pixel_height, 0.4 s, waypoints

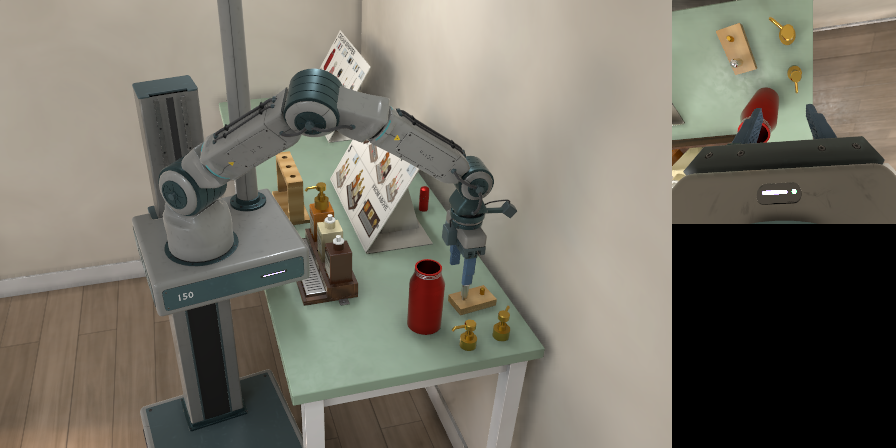R 259 879 1167, 0 100 1, 21 1 -98, 62. Base. Camera 1077, -1 55 84, 100 1 0

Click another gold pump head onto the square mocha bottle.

R474302120500499499500 B500500500
